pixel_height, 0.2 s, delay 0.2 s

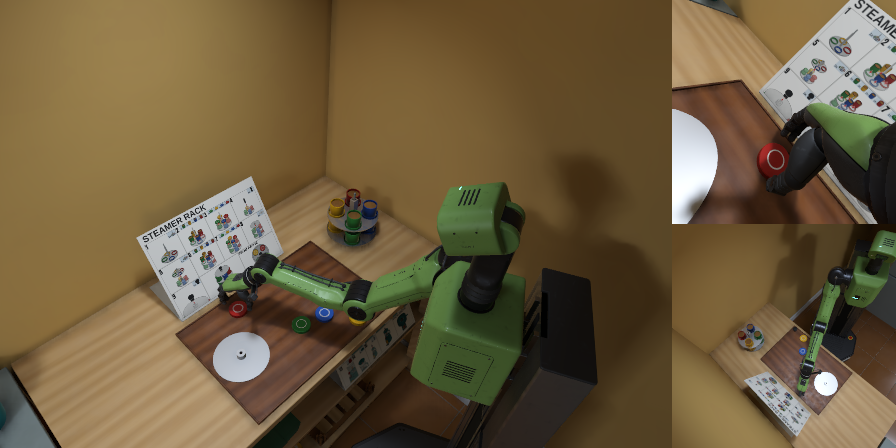R -256 1215 909, 0 100 0, -94 0 35, 68, tips 15 5 124, 23 89 125, 6 88 125, -10 40 66. Base. Camera 1259, 3 69 73, 100 -4 0

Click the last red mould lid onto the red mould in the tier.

R237307020500500500501t500500500i500500500m500499500r500500500 B500500500
